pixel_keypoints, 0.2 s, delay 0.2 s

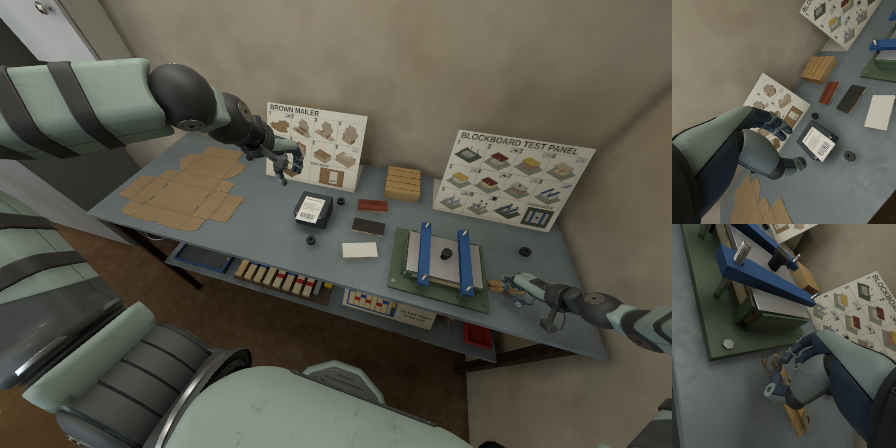R 504 203 655, -1 57 82, -28 -79 54, 9, tips 15 23 91, 15 53 92, 5 37 55, -8 35 49. L -107 -115 522, 0 60 80, -45 72 -54, 36, tips 12 -15 104, 20 -63 105, 6 -63 105, -8 -34 55. Base. Head 17 53. Camera 695, 0 -61 -80

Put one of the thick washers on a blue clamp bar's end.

R682522526657558526654549519t500503498i501495498m500500500r500500500 L443352503448434506459416499t500500500m500500500r500500500 B500500500
